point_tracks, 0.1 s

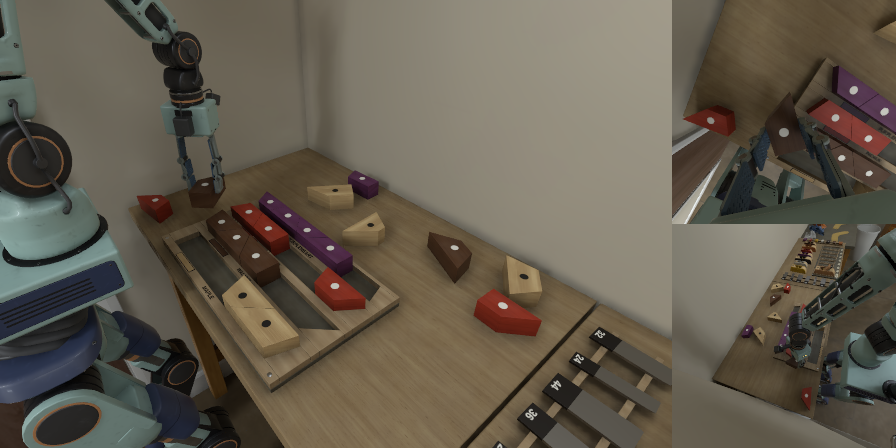R -300 -95 889, 0 83 56, 100 5 -7, 49. Base. Camera 537, -3 -82 -57
0: (193.2, 130.5, 0.823)
1: (189.0, 180.6, 0.892)
2: (218.3, 181.8, 0.887)
base: (0.000, 0.000, 0.000)

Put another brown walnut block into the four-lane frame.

0: (203.1, 137.0, 0.792)
1: (201.7, 186.7, 0.867)
2: (223.7, 192.2, 0.847)
